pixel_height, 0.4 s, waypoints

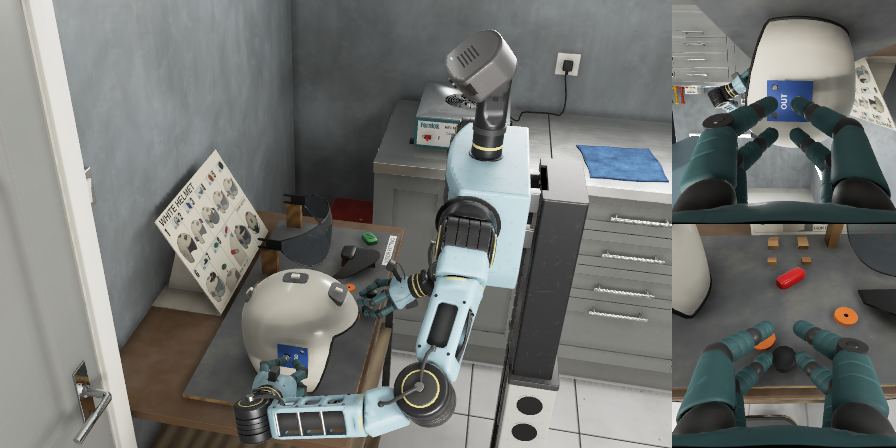R 87 1145 1501, -84 50 19, 22 0 98, 17, tips 19 -16 131, 19 16 131, -19 19 132, -19 -19 132. L -89 1031 1118, 21 34 92, -98 0 22, 11, tips 19 14 131, 19 -14 131, -19 -14 131, -19 14 131. Base. Camera 1189, 0 52 85, 100 -1 0

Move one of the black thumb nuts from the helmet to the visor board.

R365302043500499500520t500488500i500512500m500487492r500514492 L287371157499500501501t500500499i500500500m500500501r500501500 B500500500
